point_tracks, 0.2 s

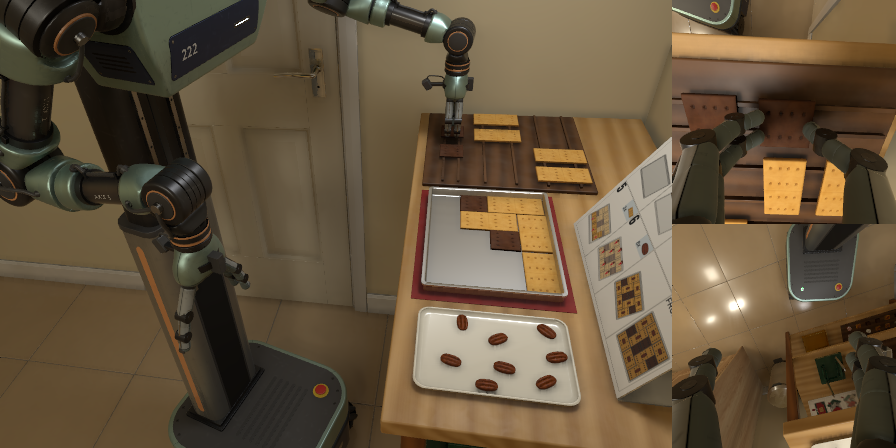R -198 139 858, 6 78 62, 44 -58 69, 126, tips 0 -75 146, 12 74 147, -12 74 147. L 305 -257 1387, 7 78 62, 19 -62 76, 39, tips 0 28 146, 12 -28 146, -12 -28 146. Base. Camera 728, -6 -78 -62
0: (195.7, 253.5, 0.783)
1: (183.7, 341.9, 0.808)
2: (237.8, 279.3, 0.908)
3: (0.000, -0.075, 0.146)
4: (0.012, 0.074, 0.147)
5: (-0.012, 0.074, 0.147)
10: (455.0, 81.4, 1.313)
11: (451.8, 119.5, 1.410)
12: (451.2, 130.4, 1.365)
13: (0.000, 0.028, 0.146)
14: (0.012, -0.028, 0.146)
15: (-0.012, -0.028, 0.146)
base: (0.000, 0.000, 0.000)

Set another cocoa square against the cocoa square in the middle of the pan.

0: (195.7, 253.6, 0.783)
1: (183.7, 342.0, 0.808)
2: (237.8, 279.3, 0.908)
10: (456.3, 79.0, 1.289)
11: (452.9, 119.2, 1.381)
12: (452.6, 127.5, 1.347)
13: (0.000, 0.023, 0.145)
14: (0.012, -0.024, 0.146)
15: (-0.012, -0.024, 0.146)
